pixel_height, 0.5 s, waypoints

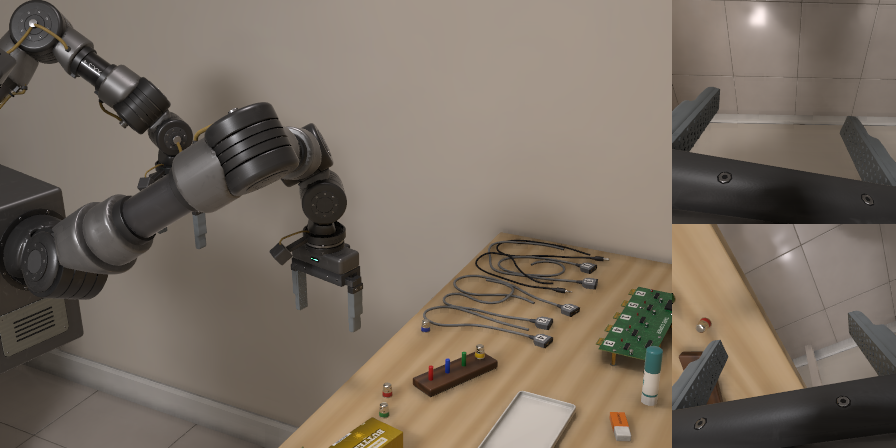R -40 768 1420, 0 100 0, -74 0 67, 110. L -332 759 1745, 0 100 0, -74 0 67, 110. Camera 884, -1 39 92, 100 3 0

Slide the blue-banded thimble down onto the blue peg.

R326312114500500500500 L180234122
